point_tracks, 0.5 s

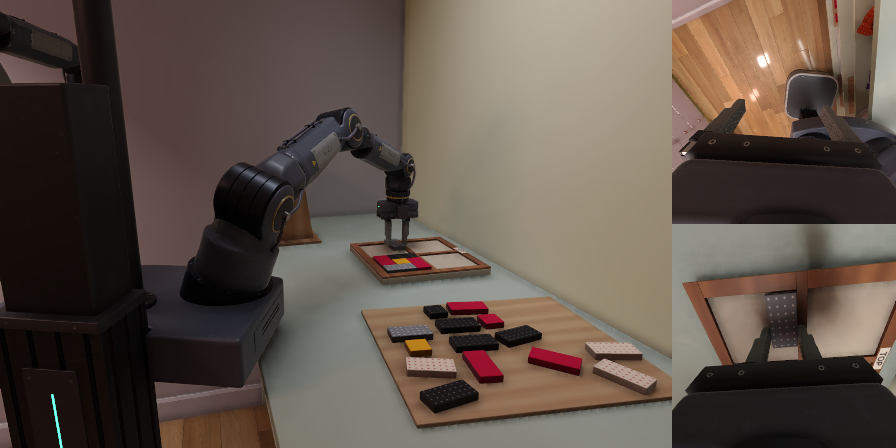R 177 50 1390, 0 97 25, 97 -6 23, 38. L -588 -161 1149, 1 97 24, 99 3 -13, 110. Base. Camera 436, -1 -97 -25
0: (396.6, 199.9, 1.360)
1: (386.1, 240.8, 1.383)
2: (404.8, 239.4, 1.396)
10: (85.7, 105.8, 1.120)
11: (117.3, 157.0, 1.140)
12: (67.9, 156.6, 1.158)
base: (0.000, 0.000, 0.000)

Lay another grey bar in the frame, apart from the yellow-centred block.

0: (396.6, 201.6, 1.362)
1: (384.4, 242.5, 1.383)
2: (406.3, 240.9, 1.399)
10: (85.7, 105.9, 1.120)
11: (117.3, 157.0, 1.141)
12: (67.9, 156.6, 1.158)
